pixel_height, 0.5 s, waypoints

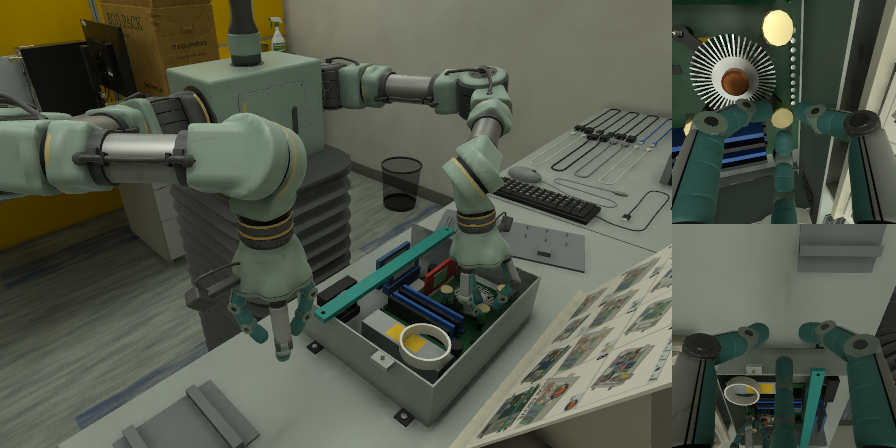R -80 400 400, 0 100 0, -26 0 97, 32, tips 0 -24 147, 21 12 147, -21 12 147. L 247 515 585, 18 97 -13, 94 -22 -28, 26, tips 0 20 146, 18 -11 146, -19 -11 147. Base. Camera 587, -1 51 86, 100 2 0

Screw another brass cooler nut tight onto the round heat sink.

R278335187500500500499t500500500i500500500m500500500 L483306066473358519501t500502501i501500500m500500499 B500500500
